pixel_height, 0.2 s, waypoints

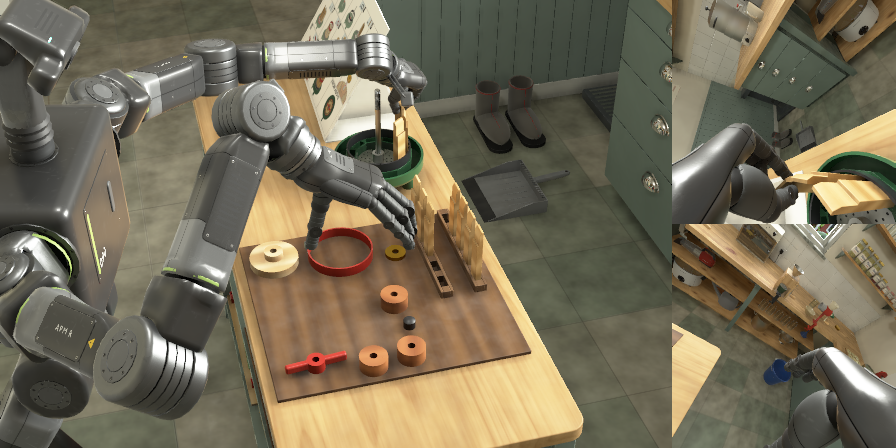R -5 843 1052, 7 100 -6, 100 -7 6, 96, tips 15 -12 123, 21 106 124, 4 106 125, -13 107 122, -28 104 102. L 89 1202 1920, -18 93 33, -83 3 -55, 0, tips 15 -36 124, 16 -54 125, 7 -45 63, -10 -42 56, -22 -42 51. Base. Camera 1357, -2 62 79, 100 4 0

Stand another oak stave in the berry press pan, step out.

R358235514 L400107154500500500501t502493498i501508497m500500500r500499500l500500500 B500500500
